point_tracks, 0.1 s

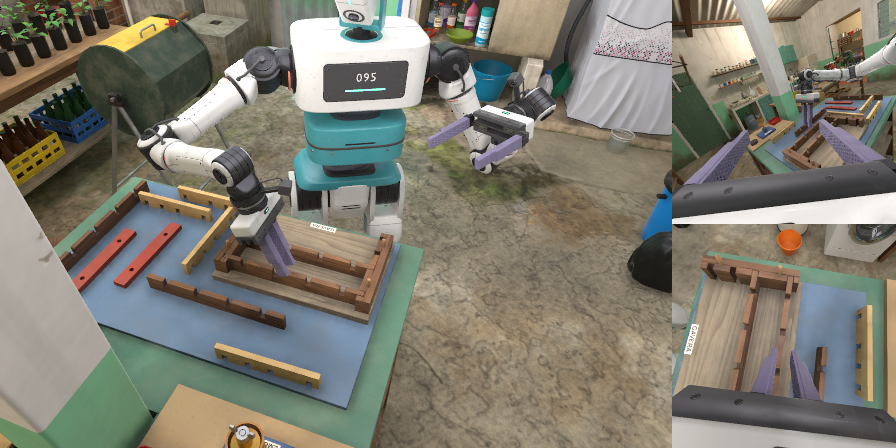R -111 91 981, 32 77 56, -32 64 -70, 23. L 254 -155 951, -82 47 -32, -53 -43 73, 128. Base. Camera 1701, 2 -73 -68
0: (261.9, 222.4, 0.914)
1: (288.1, 257.7, 0.996)
2: (280.2, 271.5, 0.966)
10: (494.6, 127.6, 0.990)
11: (430.8, 140.0, 1.005)
12: (481.5, 161.7, 0.897)
base: (0.000, 0.000, 0.000)

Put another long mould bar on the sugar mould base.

0: (239.3, 224.0, 0.898)
1: (267.2, 259.2, 0.982)
2: (258.0, 274.2, 0.950)
10: (494.5, 127.6, 0.990)
11: (430.6, 139.9, 1.005)
12: (481.4, 161.7, 0.897)
